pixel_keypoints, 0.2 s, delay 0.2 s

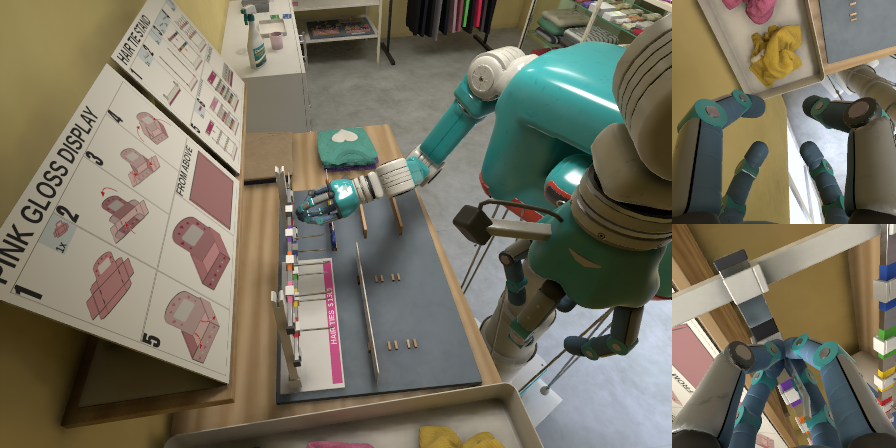R -74 -24 833, -93 34 11, 30 90 -31, 0, tips 0 -6 123, 7 0 123, 0 7 124, -7 0 123. L 188 83 341, 3 69 72, -57 -59 58, 42, tips 0 28 123, 28 0 123, 0 -28 123, -28 0 123. Base. Camera 861, -3 -69 -72

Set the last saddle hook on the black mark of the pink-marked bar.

R517453500464474501467490499t500496500i504500500m500504500r496500500 L774500500681604496738674504i501500500m500499500r499500500 B500500500
